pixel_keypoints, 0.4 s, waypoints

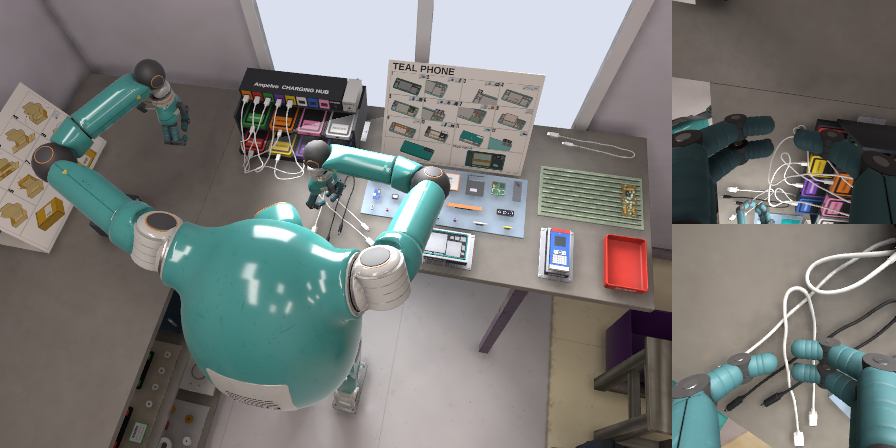R -27 -67 1533, 9 47 88, 77 -59 24, 11, tips 0 -15 130, 12 14 131, -12 13 130. L -424 -248 1456, 9 47 88, 13 -88 45, 16, tips 0 17 129, 12 -16 130, -12 -16 130. Base. Camera 1348, -9 -47 -88

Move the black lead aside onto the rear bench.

R486440520488475519494469518t500500500i500500500m500500500 L332323500350360499347372501t500500500i500500500m500500500 B500500500
